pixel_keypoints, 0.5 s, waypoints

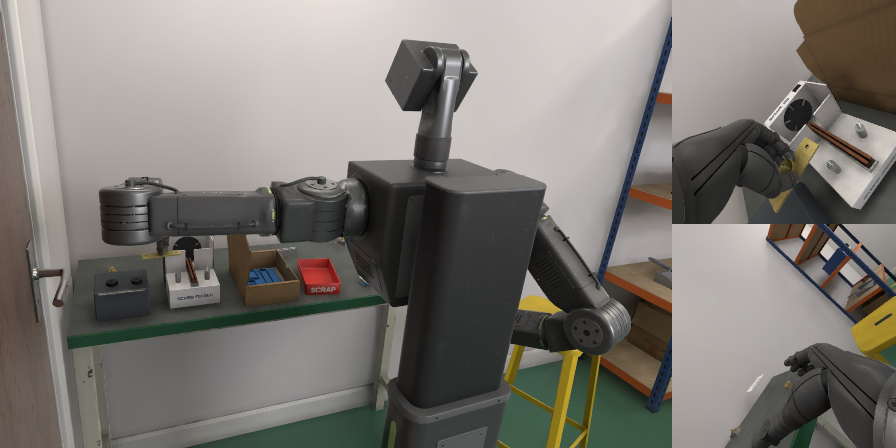R 288 135 1350, -64 -36 68, 77 -20 61, 81, tips 13 -10 103, 18 89 104, 3 90 105, -11 90 102, -24 88 86. L -432 63 1218, -8 94 34, 18 35 -92, 11, tips 13 -27 104, 20 -51 105, 4 -52 105, -8 -35 48, -18 -35 43. Base. Camera 653, 8 -94 -34

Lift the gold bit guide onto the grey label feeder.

R639601500591579500614565500i500500500r500500500 L286491491289561496290557487t501485494i499508497m500509496r499499499l500500500
